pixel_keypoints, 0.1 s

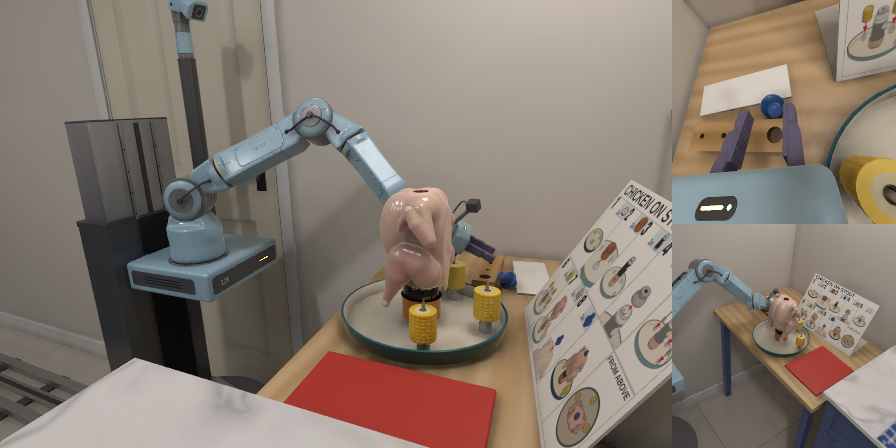R 331 70 896, 86 48 -18, -35 30 -89, 36. Base. Camera 401, -5 -96 -26

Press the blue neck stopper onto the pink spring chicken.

R604514499654546503653564497 B500500500
